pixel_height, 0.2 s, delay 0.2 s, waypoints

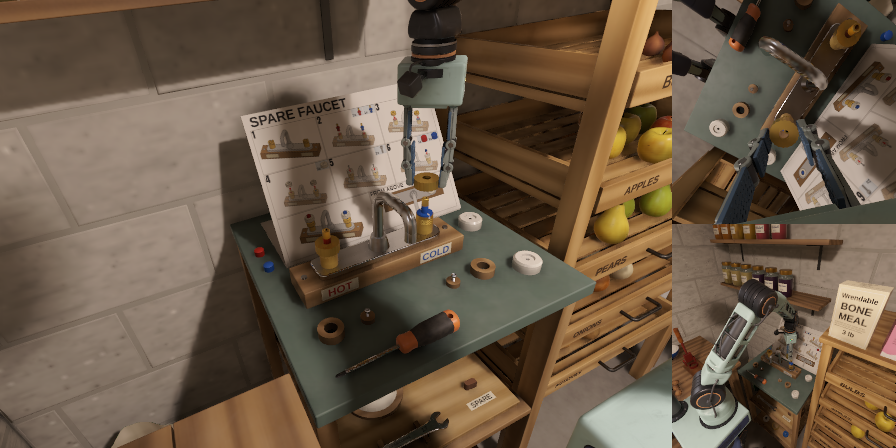R 132 297 610, -1 100 1, -95 -1 31, 42. Base. Camera 474, -4 54 84, 100 8 0

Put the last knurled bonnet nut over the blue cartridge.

R427178157500502499494 B500500500
